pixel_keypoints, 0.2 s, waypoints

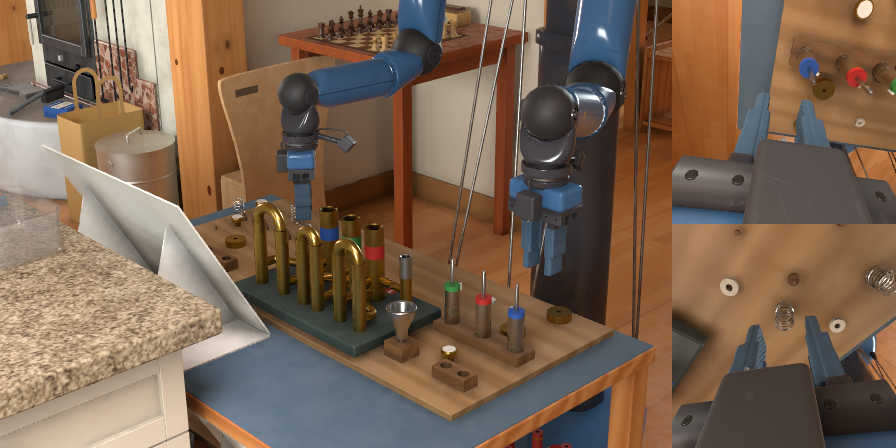R -60 -28 2099, 3 93 37, 0 -37 93, 41. L 298 54 1608, 3 93 37, -66 -26 71, 28. Base. Camera 829, -3 -93 -37

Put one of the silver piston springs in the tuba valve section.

R464386500468486500468469500 L707438500 B500500500
